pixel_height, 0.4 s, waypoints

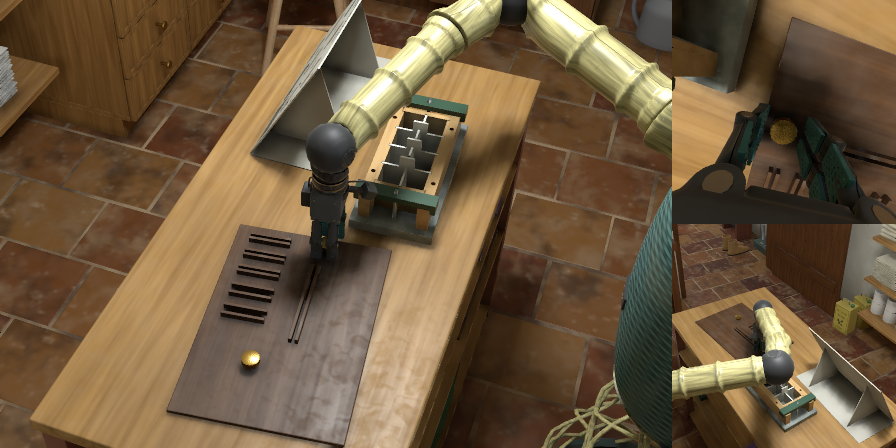R 12 1382 1303, -1 100 0, -21 0 -98, 48. Camera 1415, 1 72 70, 100 -2 0

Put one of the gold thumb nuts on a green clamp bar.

R327239034500500500472
